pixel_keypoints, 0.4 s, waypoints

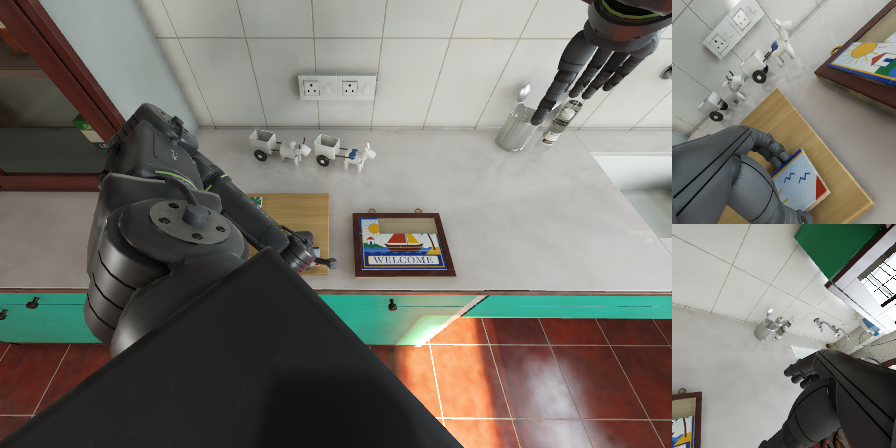R 280 -157 342, 0 57 82, 72 -57 40, 81, tips 13 -10 103, 18 89 104, 3 90 105, -11 90 102, -24 88 86. L -74 83 717, 0 56 83, 3 83 -56, 55, tips 13 -5 104, 19 -72 105, 6 -72 105, -8 -34 55, -18 -33 50. Base. Head 46 55. Camera 658, 0 -57 -82

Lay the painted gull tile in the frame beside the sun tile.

R804136500 L468506489472557498472529484t500494500i500503500m499503500r500500498l501500498 B500500500 E498499
